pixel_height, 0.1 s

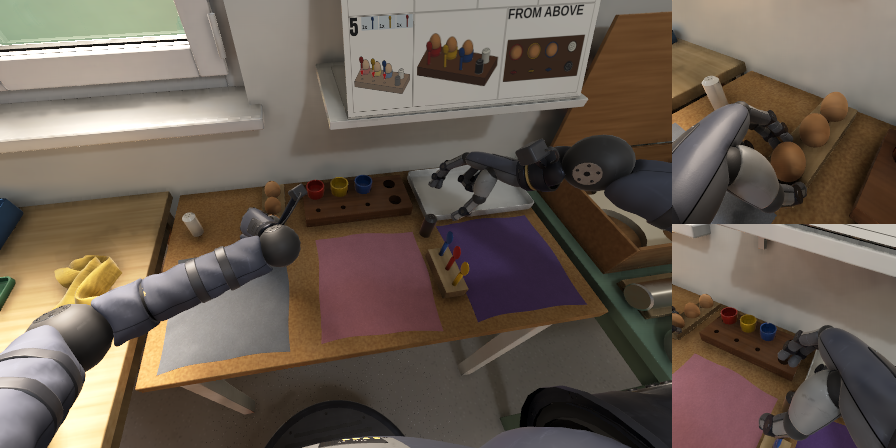R 213 416 389, -47 88 -6, -26 -7 96, 66, tips 15 6 124, 24 87 125, 6 87 125, -10 40 66, -21 39 60. L -156 573 448, 16 83 54, 90 10 -42, 46, tips 15 -14 124, 24 -75 125, 6 -75 125, -9 -40 66, -21 -39 60. Base. Head -10 52. Camera 610, 0 79 62, 100 0 0

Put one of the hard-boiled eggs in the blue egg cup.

R446197194500500500499t500501500i500500500m500500500r500500499l500500500 L272223037500500500497t500502500i500506500m500506500r500500500l500500500 B500500500
